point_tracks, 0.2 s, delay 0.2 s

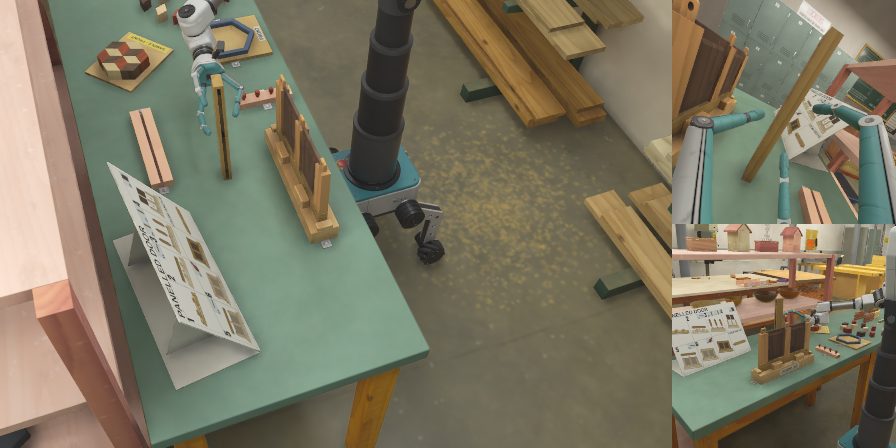R -288 -265 1680, 26 79 -56, -96 17 -20, 88, tips 0 -40 199, 48 28 199, -48 28 200. Base. Camera 1374, 6 -59 -80
0: (209.4, 81.7, 1.748)
1: (239.1, 111.5, 1.691)
2: (195.0, 117.8, 1.669)
3: (0.000, -0.040, 0.199)
4: (0.048, 0.028, 0.199)
5: (-0.048, 0.028, 0.200)
base: (0.000, 0.000, 0.000)

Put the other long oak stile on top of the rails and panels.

0: (211.8, 90.8, 1.730)
1: (241.8, 121.2, 1.673)
2: (197.4, 127.7, 1.652)
5: (-0.048, 0.028, 0.199)
